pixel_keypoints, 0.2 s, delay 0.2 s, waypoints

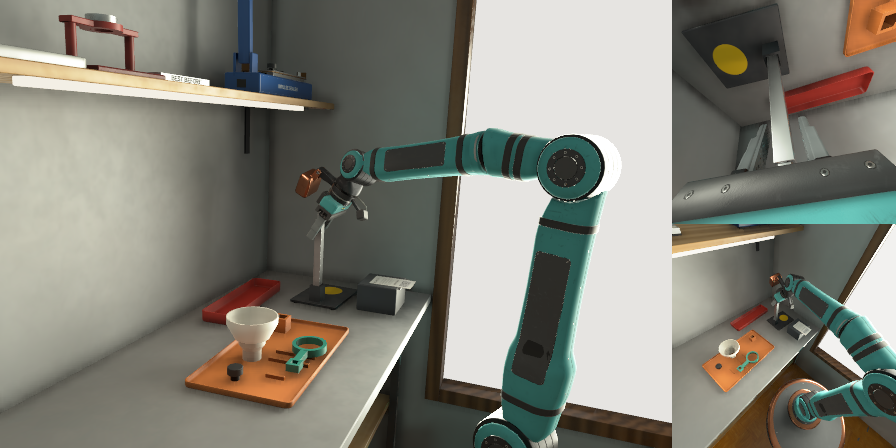R -56 25 1439, -53 77 36, -39 16 -91, 40. Camera 503, 4 -98 -19

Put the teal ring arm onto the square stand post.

R505453495487502498476508493
